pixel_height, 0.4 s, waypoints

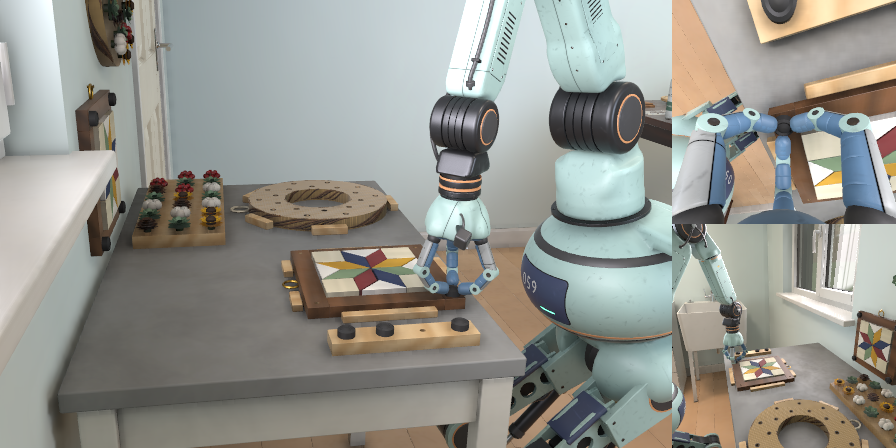R 179 418 941, 0 100 1, -82 0 58, 18, tips 0 -17 132, 15 8 132, -15 7 132. Base. Camera 443, 0 32 95, 100 -1 0

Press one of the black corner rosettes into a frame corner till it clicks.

R451291023500500500509t500495500i505503500m495503500 B500500500
